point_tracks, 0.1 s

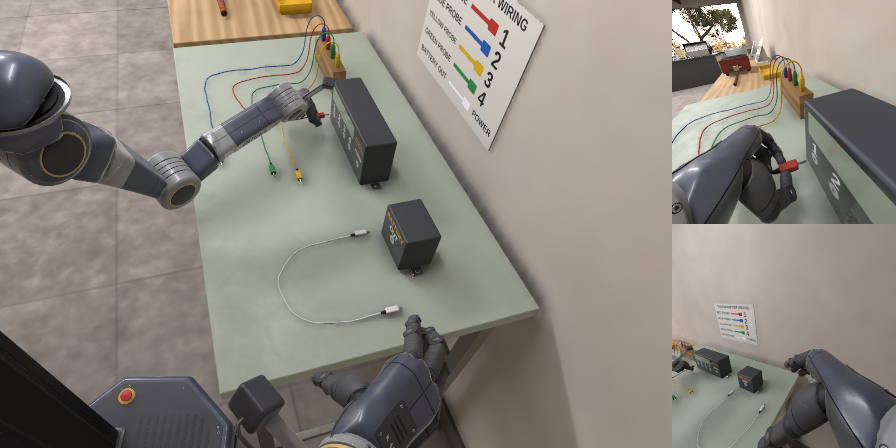R 36 138 472, -15 -9 98, 89 -45 9, 96, tips 15 -12 123, 21 106 124, 4 106 125, -13 107 122, -28 104 102. L -51 -289 1211, 38 39 84, 28 81 -51, 2, tips 19 -34 106, 18 -58 108, 6 -45 63, -10 -43 56, -22 -42 51. Base. Camera 800, 7 -63 -78
0: (402.8, 408.9, 0.354)
1: (320.6, 378.4, 0.467)
2: (416.6, 326.6, 0.477)
3: (0.015, -0.012, 0.123)
4: (0.021, 0.106, 0.124)
5: (0.004, 0.106, 0.125)
6: (-0.013, 0.107, 0.122)
7: (-0.028, 0.104, 0.102)
10: (296.1, 89.3, 1.111)
11: (317.3, 120.3, 1.206)
12: (315.1, 114.6, 1.217)
13: (0.019, -0.034, 0.106)
14: (0.018, -0.058, 0.108)
15: (0.006, -0.045, 0.063)
16: (-0.010, -0.043, 0.056)
17: (-0.022, -0.042, 0.051)
base: (0.000, 0.000, 0.000)

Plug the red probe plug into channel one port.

0: (402.3, 409.1, 0.354)
1: (320.3, 378.5, 0.467)
2: (416.3, 326.6, 0.477)
10: (296.7, 89.6, 1.111)
11: (317.6, 120.2, 1.207)
12: (315.7, 115.1, 1.217)
13: (0.019, -0.037, 0.105)
14: (0.019, -0.054, 0.106)
16: (-0.011, -0.043, 0.056)
